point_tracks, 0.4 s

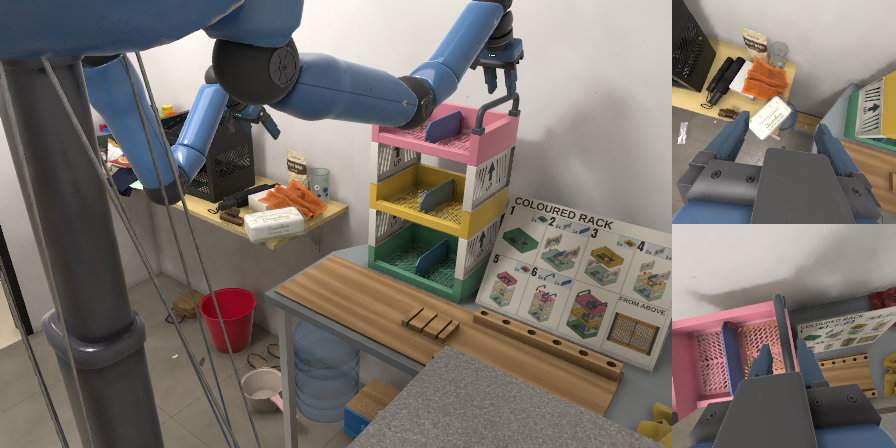R 386 -317 1264, 31 63 72, 76 29 -58, 36. L -213 -266 1546, 35 44 83, 84 24 -48, 94. Base. Camera 1624, 0 -89 -45
0: (496.1, 42.4, 1.178)
1: (489.7, 85.3, 1.281)
2: (512.4, 88.7, 1.248)
10: (239.4, 103.2, 1.447)
11: (276.1, 132.7, 1.518)
12: (244.9, 126.5, 1.573)
base: (0.000, 0.000, 0.000)

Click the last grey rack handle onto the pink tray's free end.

0: (480.9, 30.5, 1.116)
1: (472.2, 70.2, 1.234)
2: (510.0, 75.4, 1.182)
10: (239.1, 103.2, 1.446)
11: (275.8, 132.6, 1.518)
12: (244.7, 126.5, 1.573)
